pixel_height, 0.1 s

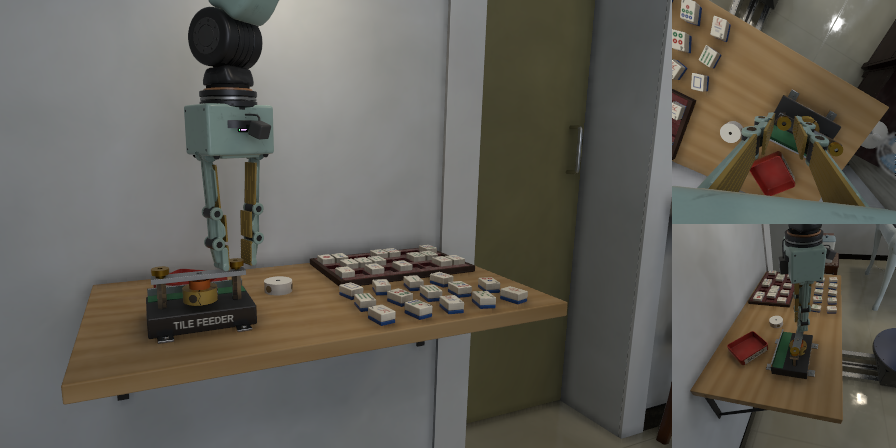R -170 196 803, 0 100 0, -75 0 -66, 38. Camera 312, 0 18 98, 100 0 0

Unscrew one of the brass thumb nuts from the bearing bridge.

R234251116500539500500
